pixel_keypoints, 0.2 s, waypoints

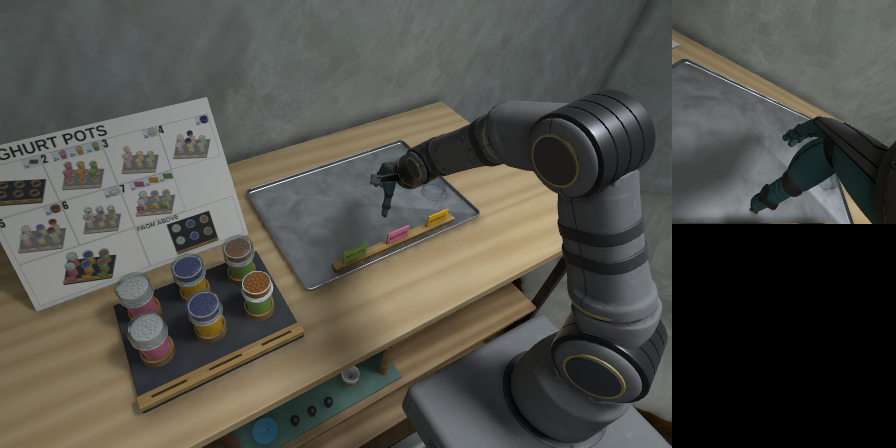R 98 -58 932, -21 68 71, -7 -73 68, 78, tips 13 -6 104, 17 85 105, 4 85 105. Base. Camera 738, 5 -68 -73

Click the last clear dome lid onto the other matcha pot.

R585375549573463546567417547t500500500i500500500m500500500 B500500500
